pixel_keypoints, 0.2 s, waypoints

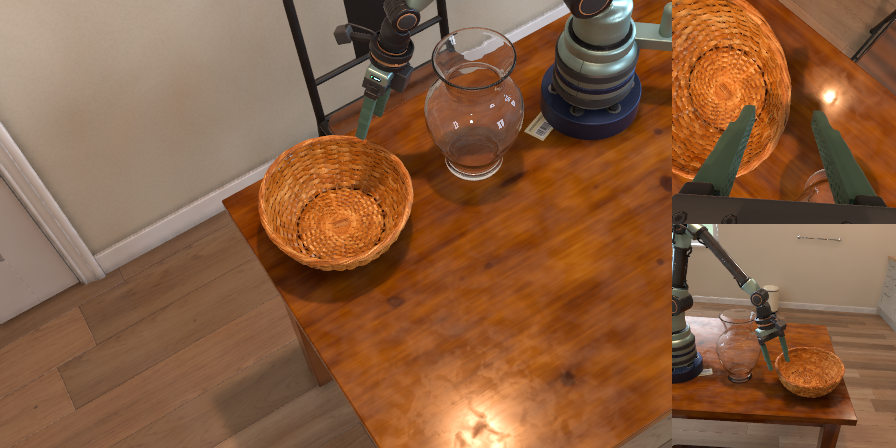R 59 -176 1518, -17 61 77, 45 -65 61, 56. Camera 1306, -13 -55 -83

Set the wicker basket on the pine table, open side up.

R546282511522378511541340510
